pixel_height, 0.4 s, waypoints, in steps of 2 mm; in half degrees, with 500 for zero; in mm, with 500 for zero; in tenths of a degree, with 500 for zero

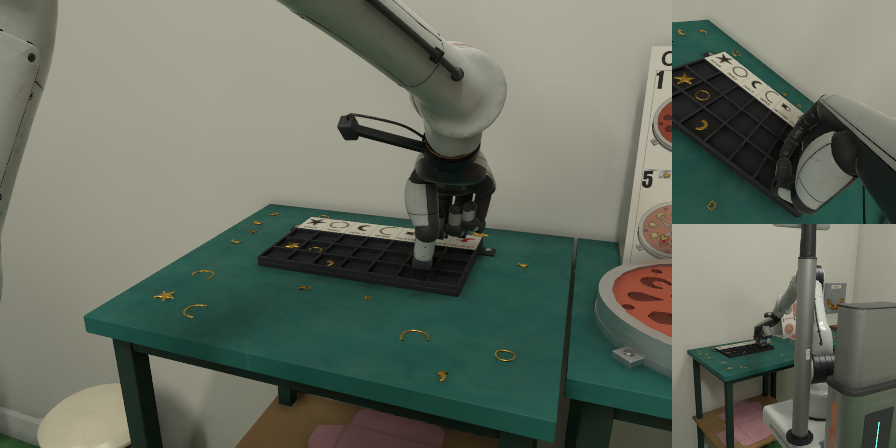R 113 329 739, -8 100 2, 26 1 97, 0, tips 24 54 154, 26 76 156, 9 63 93, -14 59 83, -31 58 75. Base. Camera 1198, -1 34 94, 100 2 0

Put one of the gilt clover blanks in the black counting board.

R424263431500501498500t500502499i500498499m500500500r500500500l501500500 B500500500
